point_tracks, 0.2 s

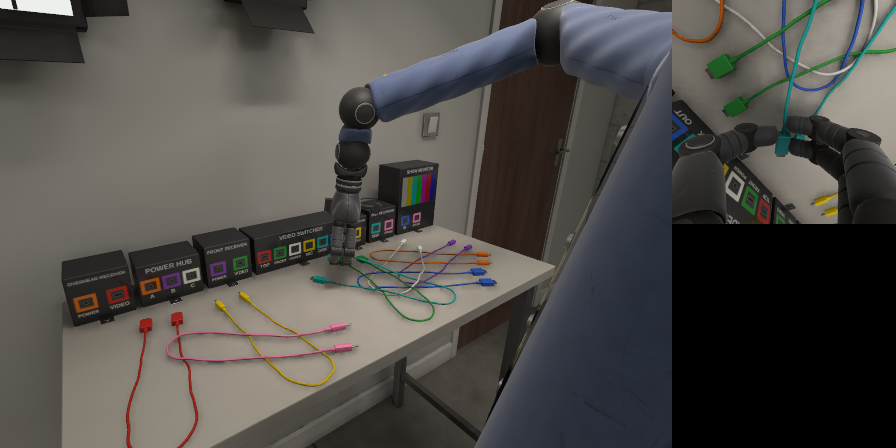R 7 88 894, -12 94 33, 4 33 -94, 8, tips 0 -17 158, 15 11 159, -15 16 160. Base. Camera 423, 0 -95 -33
0: (343.8, 212.5, 0.855)
1: (337.6, 256.1, 0.907)
2: (338.1, 261.0, 0.881)
3: (0.000, -0.017, 0.158)
4: (0.015, 0.011, 0.159)
5: (-0.015, 0.016, 0.160)
base: (0.000, 0.000, 0.000)

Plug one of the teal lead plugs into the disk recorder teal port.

0: (341.3, 211.4, 0.848)
1: (335.1, 256.3, 0.896)
2: (335.7, 259.7, 0.877)
3: (0.000, -0.008, 0.153)
4: (0.015, 0.003, 0.156)
5: (-0.015, 0.008, 0.157)
